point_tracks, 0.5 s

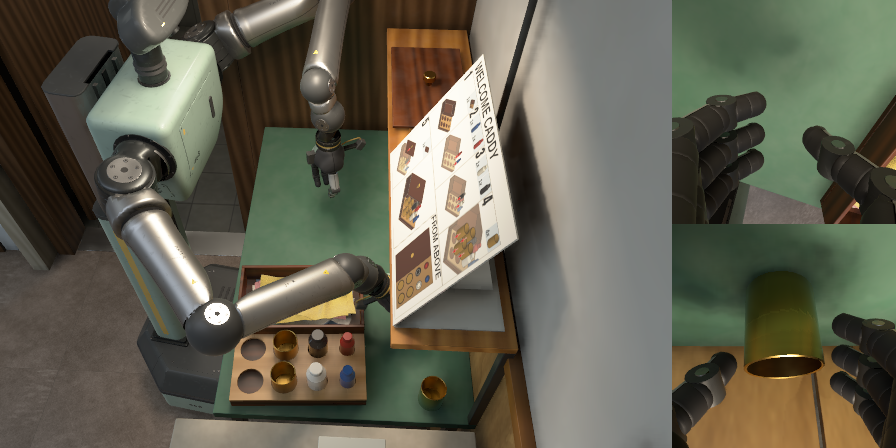R 194 198 1371, 62 40 68, -15 -78 60, 66, tips 0 -43 145, 23 41 147, 0 41 147, -23 41 147. L -18 -97 1471, 0 62 78, 31 74 -59, 26, tips 0 22 145, 23 -21 147, 0 -21 147, -23 -21 146. Base. Camera 2065, 0 -62 -78
0: (388.7, 290.1, 1.289)
1: (421.0, 322.4, 1.345)
2: (412.4, 290.9, 1.396)
3: (0.000, -0.043, 0.145)
4: (0.023, 0.041, 0.147)
5: (0.000, 0.041, 0.147)
6: (-0.023, 0.041, 0.147)
10: (327.5, 151.0, 1.377)
11: (330.8, 191.2, 1.458)
12: (325.3, 178.6, 1.485)
13: (0.000, 0.022, 0.145)
14: (0.023, -0.021, 0.147)
15: (0.000, -0.021, 0.147)
16: (-0.023, -0.021, 0.146)
base: (0.000, 0.000, 0.000)

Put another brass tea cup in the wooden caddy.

0: (389.0, 290.8, 1.290)
1: (420.7, 320.8, 1.349)
2: (413.2, 293.5, 1.394)
3: (0.000, -0.037, 0.145)
4: (0.023, 0.035, 0.147)
5: (0.000, 0.035, 0.147)
6: (-0.023, 0.035, 0.147)
10: (327.5, 151.0, 1.378)
11: (330.9, 191.3, 1.458)
12: (325.4, 178.6, 1.485)
13: (0.000, 0.023, 0.145)
